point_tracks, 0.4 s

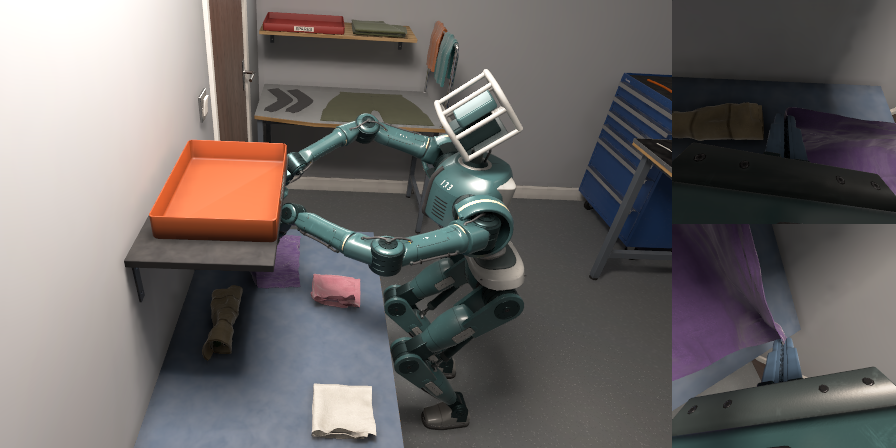R -284 -66 1672, -71 63 31, -70 -62 -34, 2. L -280 79 1460, -77 51 39, 13 -47 87, 3. Base. Camera 1028, 6 -83 -56
0: (275.5, 180.6, 1.634)
1: (254.4, 205.7, 1.675)
2: (249.5, 201.6, 1.668)
10: (269.9, 229.2, 1.413)
11: (242.4, 247.6, 1.470)
12: (240.1, 251.6, 1.450)
base: (0.000, 0.000, 0.000)

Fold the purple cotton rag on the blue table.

0: (285.5, 179.3, 1.632)
1: (264.8, 204.9, 1.674)
2: (260.2, 201.2, 1.668)
10: (282.2, 228.2, 1.412)
11: (254.7, 246.7, 1.471)
12: (252.0, 250.9, 1.448)
